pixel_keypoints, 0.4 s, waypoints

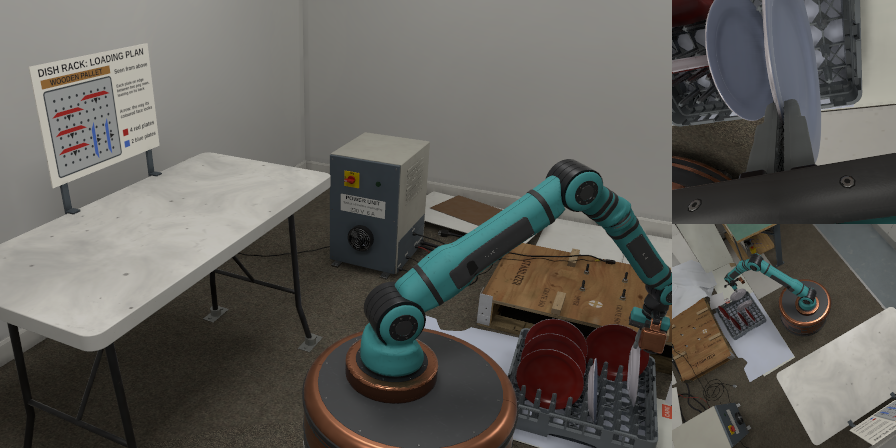R 988 396 2054, -14 88 46, 91 30 -30, 3. Base. Camera 1574, 0 -91 -42

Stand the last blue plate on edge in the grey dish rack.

R810659512794702511799704513 B500500500
